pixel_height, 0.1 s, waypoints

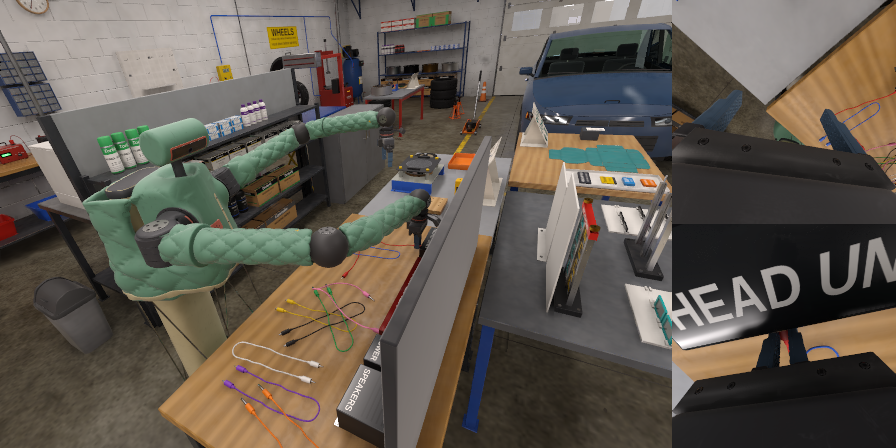R 269 772 1134, -1 100 0, -48 0 -87, 13. L 201 531 1537, -1 100 0, 10 0 -99, 110. Base. Camera 814, -5 49 87, 100 10 0

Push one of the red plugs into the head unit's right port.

R418244042500500500487 L386160282500501500500 B500500500
